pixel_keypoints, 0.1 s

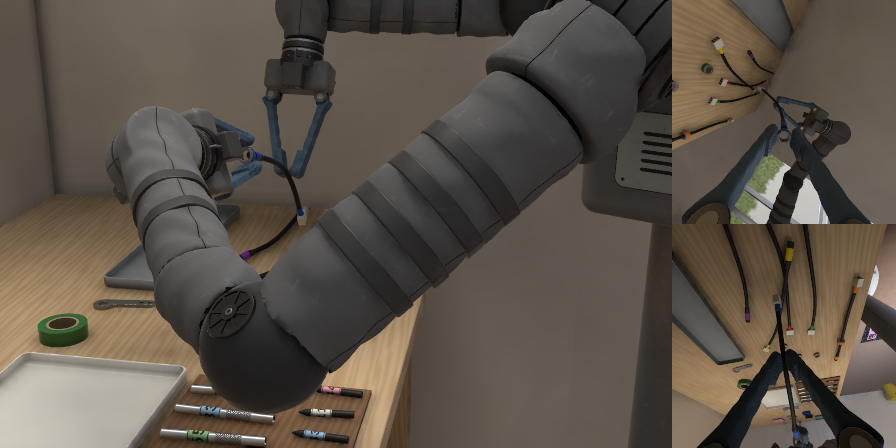R -69 -82 1373, -11 99 -8, 97 9 -24, 5. L -119 -88 1184, 27 -7 96, -27 -96 1, 20. Camera 1295, -1 -95 -32

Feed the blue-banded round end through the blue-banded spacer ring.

R460299492444417491457418492 L369396500405385500409408500
